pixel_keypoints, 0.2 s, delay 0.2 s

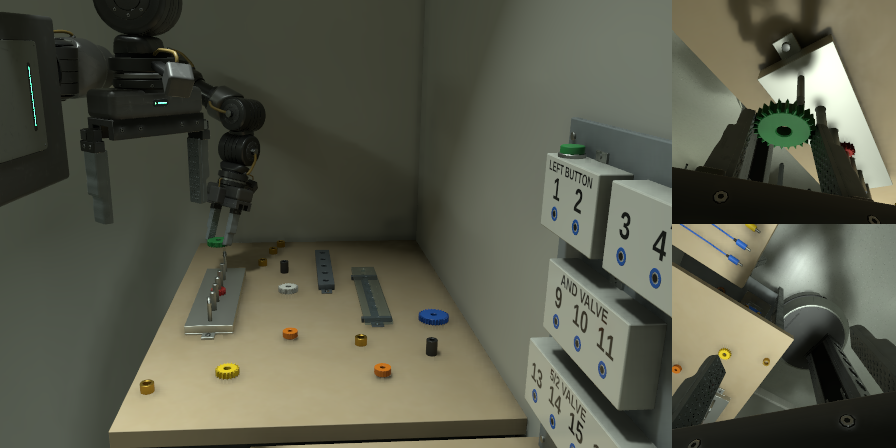R -198 -25 689, -1 96 26, -64 20 -74, 110. L -267 31 1449, -22 98 1, 77 18 -62, 50. Base. Camera 517, 0 -96 -27

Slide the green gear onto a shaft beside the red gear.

R310297500 L386452433393536436367534418 B500500500
